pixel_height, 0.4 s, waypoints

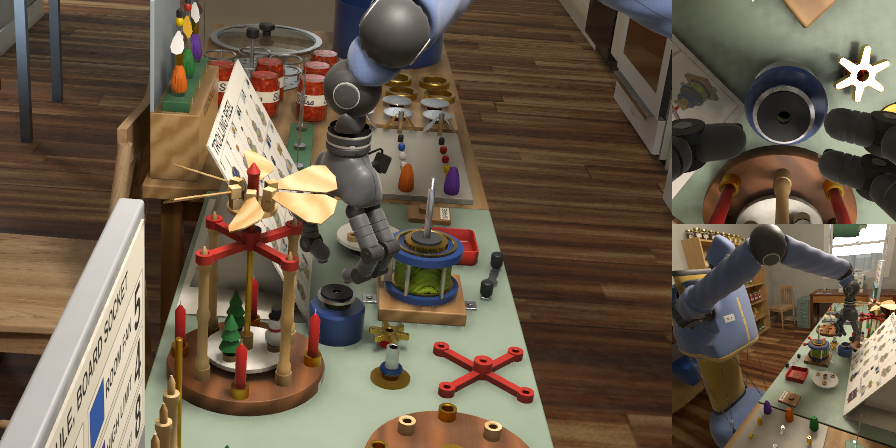R 53 704 1401, 0 100 0, 69 0 -73, 48, tips 0 -36 159, 15 35 161, -15 35 160. Base. Camera 807, 3 41 91, 100 -7 0

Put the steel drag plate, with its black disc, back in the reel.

R335292063499500501501t500499500i500500500m500501501 B500500500
